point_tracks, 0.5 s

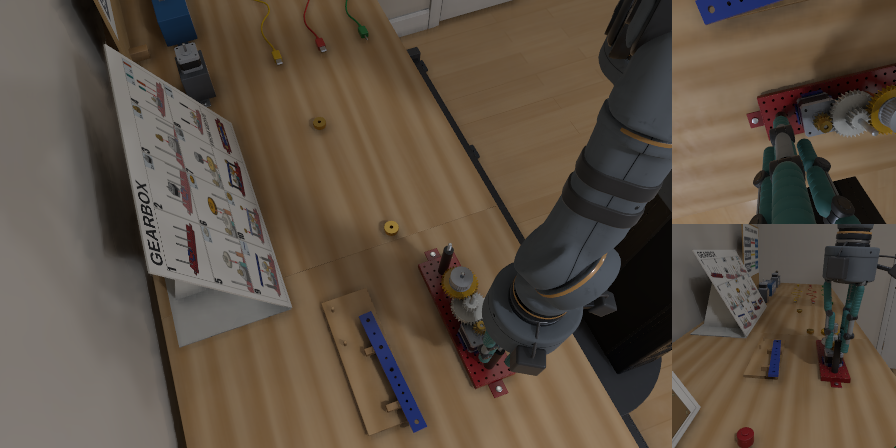R 232 179 784, 4 49 87, -76 -55 35, 26. Base. Camera 868, -5 -49 -87
0: (518.9, 321.3, 0.679)
1: (512.2, 359.8, 0.776)
2: (484.3, 339.2, 0.792)
base: (0.000, 0.000, 0.000)

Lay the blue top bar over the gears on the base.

0: (510.7, 308.0, 0.636)
1: (506.2, 351.7, 0.731)
2: (473.4, 327.9, 0.749)
